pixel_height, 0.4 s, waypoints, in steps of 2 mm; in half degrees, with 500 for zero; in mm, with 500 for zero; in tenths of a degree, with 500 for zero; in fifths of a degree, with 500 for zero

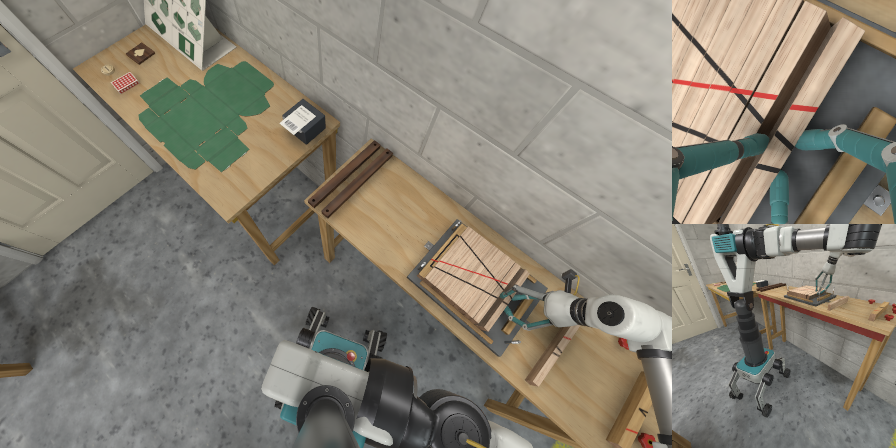R 484 911 122, -25 94 23, 68 34 -65, 25, tips 0 -19 202, 18 6 198, -18 6 198. Base. Head 20 69. Camera 1786, -1 93 37, 100 1 0

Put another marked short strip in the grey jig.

R508301437500500500503t500498500i502501500m499502500 B500500500
